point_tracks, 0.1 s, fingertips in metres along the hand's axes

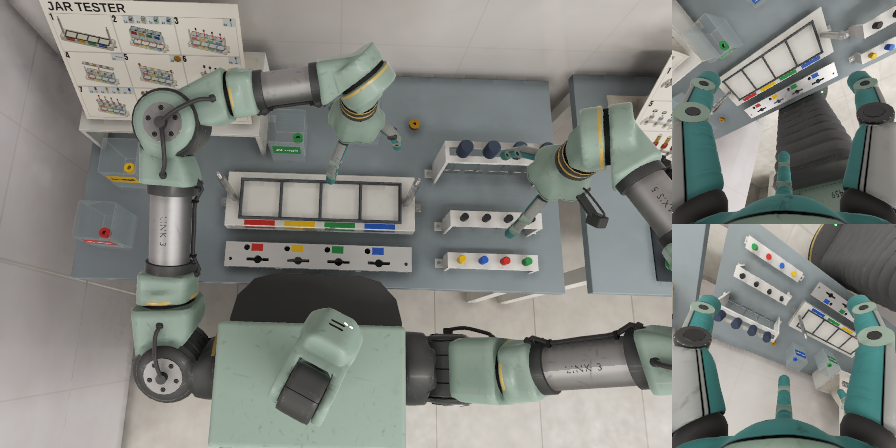R 343 -53 852, -1 24 97, -100 -3 0, 142, tips 0 -82 147, 71 41 147, -71 41 147. L 34 -152 921, -1 24 97, 100 3 0, 142, tips 0 82 147, 71 -41 147, -71 -41 147. Base. Camera 1283, 0 -24 -97
0: (563.6, 168.3, 0.736)
1: (577.9, 194.0, 0.853)
2: (485.1, 191.0, 0.852)
3 thumb: (0.000, -0.082, 0.147)
4 index: (0.071, 0.041, 0.147)
5 middle: (-0.071, 0.041, 0.147)
10: (356.3, 113.0, 0.805)
11: (395.8, 143.7, 0.922)
12: (309.9, 141.0, 0.921)
13 thumb: (0.000, 0.082, 0.147)
14 index: (0.071, -0.041, 0.147)
15 middle: (-0.071, -0.041, 0.147)
base: (0.000, 0.000, 0.000)

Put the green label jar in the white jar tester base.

0: (559.7, 169.5, 0.732)
1: (575.2, 194.8, 0.848)
2: (481.8, 192.1, 0.848)
10: (351.8, 114.3, 0.802)
11: (392.5, 144.7, 0.919)
12: (306.3, 142.2, 0.919)
base: (0.000, 0.001, 0.001)
